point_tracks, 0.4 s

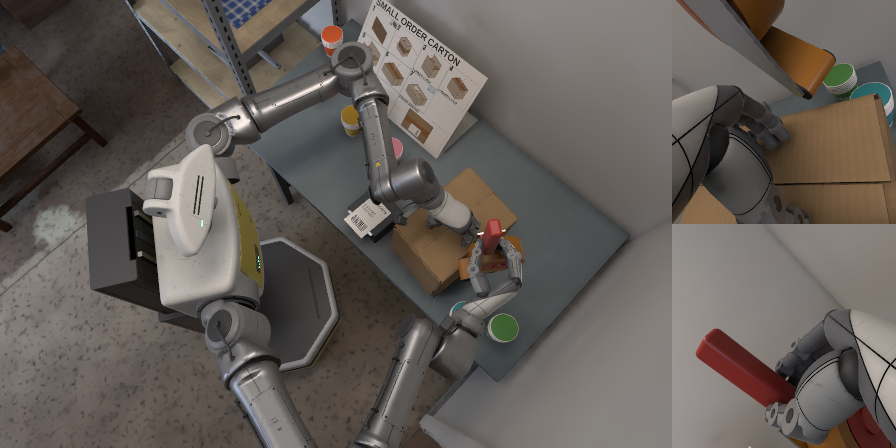R 304 38 940, -4 -93 38, 97 -13 -21, 16, tips 16 32 133, 24 64 135, 7 64 135, -10 63 131. L 277 24 1191, 9 34 94, -91 -36 22, 73, tips 11 -6 134, 25 -96 135, 6 -95 136, -11 -96 131. Base. Camera 1374, -7 -32 -95
0: (500.4, 303.0, 0.895)
1: (480.5, 243.6, 0.943)
2: (499.6, 241.5, 0.936)
3: (0.016, 0.032, 0.133)
4: (0.024, 0.064, 0.135)
5: (0.007, 0.064, 0.135)
6: (-0.010, 0.063, 0.131)
10: (453.2, 215.6, 1.079)
11: (428.6, 225.8, 1.201)
12: (464.6, 239.4, 1.181)
13: (0.011, -0.006, 0.134)
14: (0.025, -0.096, 0.135)
15: (0.006, -0.095, 0.136)
16: (-0.011, -0.096, 0.131)
base: (0.000, 0.000, 0.000)

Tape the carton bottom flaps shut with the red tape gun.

0: (537.6, 264.4, 0.914)
1: (512.0, 209.1, 0.960)
2: (522.7, 206.4, 0.956)
3: (0.007, 0.064, 0.120)
4: (0.022, 0.046, 0.127)
5: (0.007, 0.057, 0.132)
6: (-0.010, 0.058, 0.129)
10: (452.4, 216.1, 1.087)
11: (428.0, 226.4, 1.210)
12: (463.9, 239.8, 1.189)
15: (0.006, -0.096, 0.135)
